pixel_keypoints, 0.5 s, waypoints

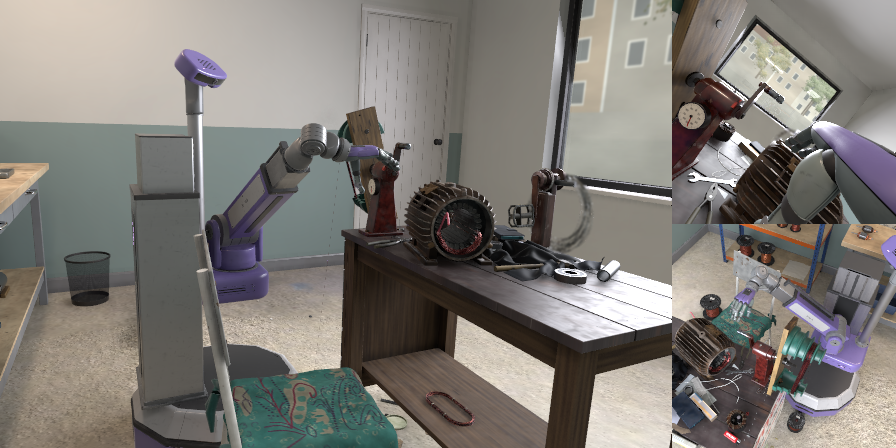R 116 -131 1409, 47 78 42, 79 -58 21, 93, tips 15 -10 122, 21 104 119, 4 105 123, -12 106 120, -29 102 98. Camera 1130, 3 -98 -19

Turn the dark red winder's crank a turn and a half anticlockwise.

R537316560546382557570345561t500499500i500500500m500501500r500500500l501499500
